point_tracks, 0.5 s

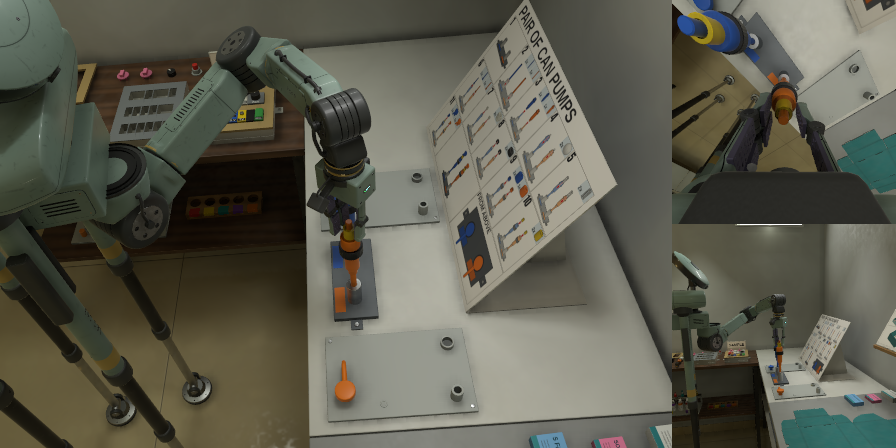R 23 4 1050, 7 64 76, 79 43 -43, 31. Base. Camera 1053, -7 -64 -77
0: (344.6, 177.1, 0.958)
1: (336.8, 218.7, 1.061)
2: (360.2, 231.5, 1.039)
base: (0.000, 0.000, 0.000)

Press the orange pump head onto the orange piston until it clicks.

0: (344.6, 177.0, 0.958)
1: (331.7, 215.9, 1.066)
2: (365.6, 234.3, 1.034)
